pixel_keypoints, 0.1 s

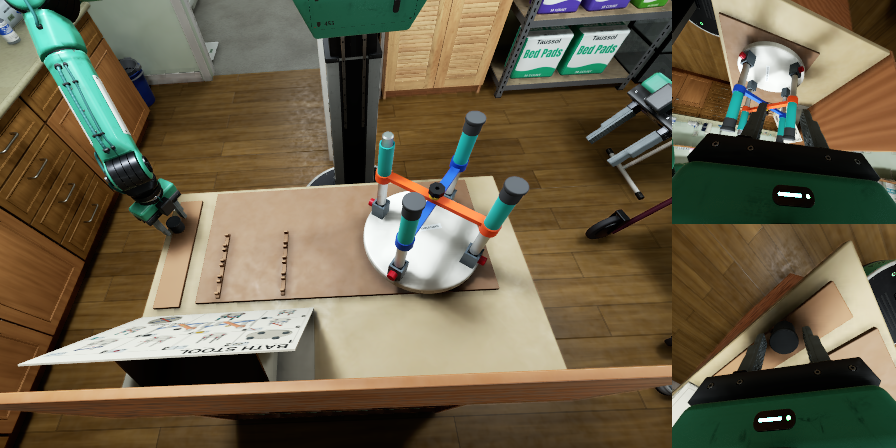R -447 -4 899, 6 55 83, 46 -76 46, 54. L 492 -139 596, -59 55 60, 21 81 -54, 50. Base. Camera 766, -5 -54 -84

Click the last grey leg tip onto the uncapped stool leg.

R315456500334503510342490490 L846309500779405500754366500 B500500500
